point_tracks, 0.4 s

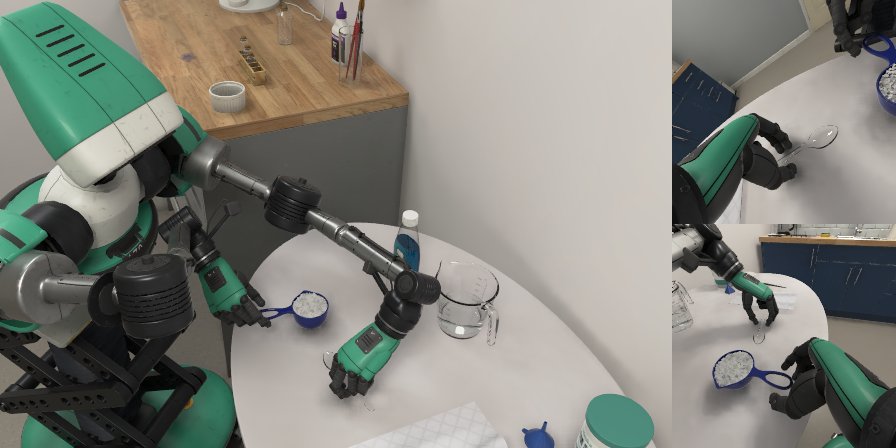R -139 166 1232, 54 55 64, 28 59 -75, 24, tips 15 20 124, 15 75 126, 6 43 74, -10 40 66, -22 39 60. L 31 279 1147, -4 77 64, 83 -33 45, 22, tips 15 -28 124, 24 -65 126, 6 -66 125, -10 -40 66, -22 -39 60. Camera 1687, 1 -79 -61
0: (220.4, 279.0, 1.156)
1: (259.1, 302.7, 1.249)
2: (263.8, 319.0, 1.215)
3: (0.015, 0.020, 0.124)
4: (0.015, 0.075, 0.126)
5: (0.006, 0.043, 0.074)
6: (-0.010, 0.040, 0.066)
7: (-0.022, 0.039, 0.060)
10: (356.4, 336.8, 1.071)
11: (362.1, 376.3, 1.157)
12: (342.5, 386.8, 1.138)
13: (0.015, -0.028, 0.124)
14: (0.024, -0.065, 0.126)
15: (0.006, -0.066, 0.125)
16: (-0.010, -0.040, 0.066)
17: (-0.022, -0.039, 0.060)

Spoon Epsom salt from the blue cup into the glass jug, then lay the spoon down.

0: (220.4, 279.1, 1.156)
1: (259.2, 302.8, 1.249)
2: (263.8, 318.9, 1.216)
4: (0.015, 0.075, 0.125)
7: (-0.021, 0.039, 0.059)
10: (356.3, 337.8, 1.073)
11: (362.0, 377.2, 1.159)
12: (342.4, 387.7, 1.140)
13: (0.015, -0.029, 0.124)
15: (0.006, -0.065, 0.125)
17: (-0.021, -0.039, 0.060)
